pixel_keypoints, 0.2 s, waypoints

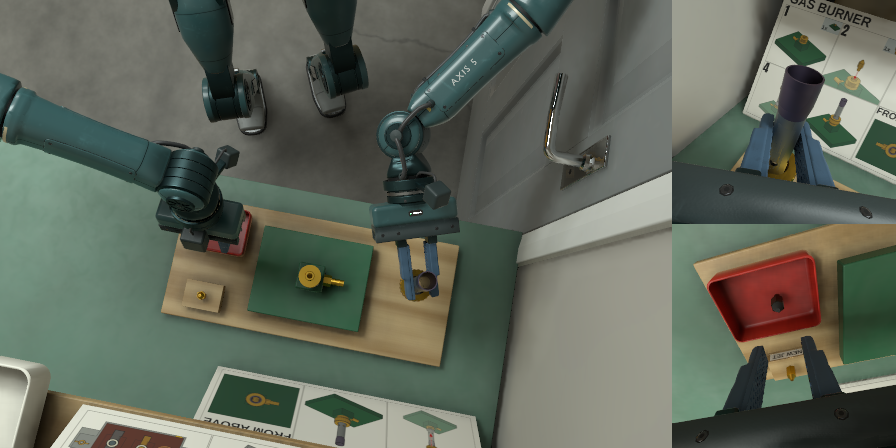R -191 27 935, -6 38 92, 98 20 -2, 34. L 116 88 831, 13 98 13, -99 13 -3, 21. Base. Camera 1016, 0 -15 -99

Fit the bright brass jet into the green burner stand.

R352523487349561489383572489 L574464499573597500595592499 B500500500
